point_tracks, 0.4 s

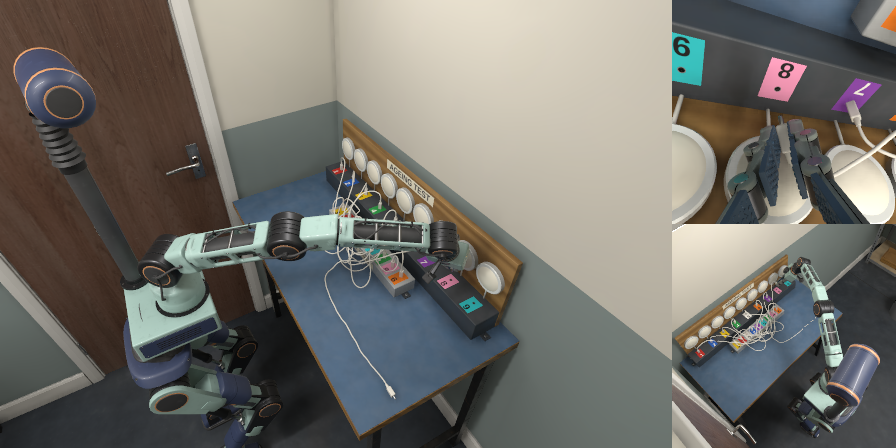R 336 118 1151, 34 30 89, -87 -26 42, 11. Base. Camera 1024, -4 -75 -66
0: (447.6, 254.2, 1.045)
1: (456.7, 265.4, 1.145)
2: (446.1, 262.2, 1.158)
base: (0.000, 0.000, 0.000)

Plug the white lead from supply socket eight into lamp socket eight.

0: (445.5, 266.9, 1.060)
1: (453.9, 272.3, 1.165)
2: (447.3, 269.7, 1.173)
